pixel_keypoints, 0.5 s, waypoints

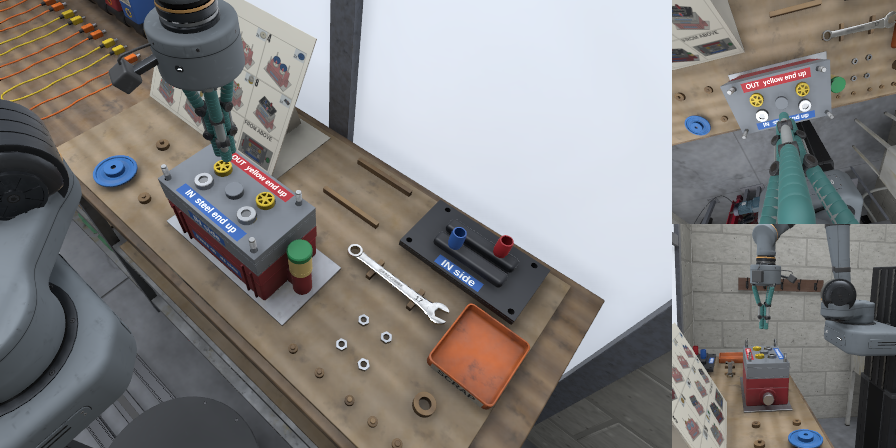R -161 -108 635, -2 58 81, 98 17 -10, 2. Base. Camera 1560, 2 -59 -81

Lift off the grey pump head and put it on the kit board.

R375299524377396522406403519 B500500500
